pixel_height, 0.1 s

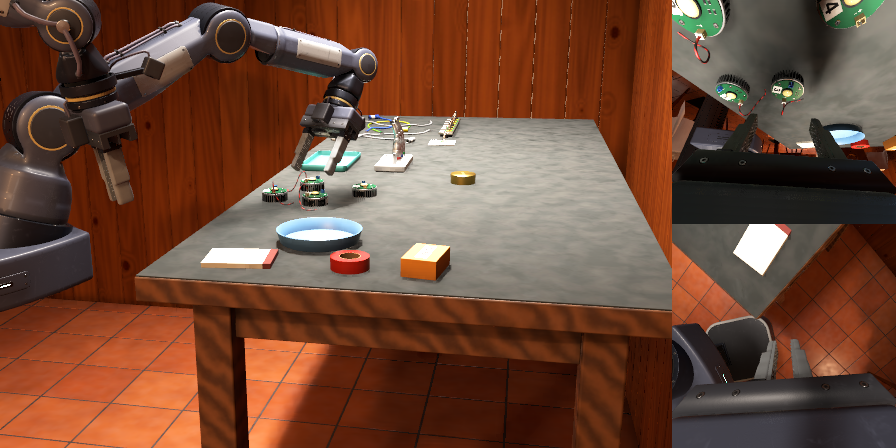R -286 243 1063, 16 98 12, 59 0 -81, 17. L -46 309 1555, -37 79 -49, 79 0 -61, 70. Camera 384, 0 26 96, 100 1 0

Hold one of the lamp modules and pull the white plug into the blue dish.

R119191141 L312167070500500500500
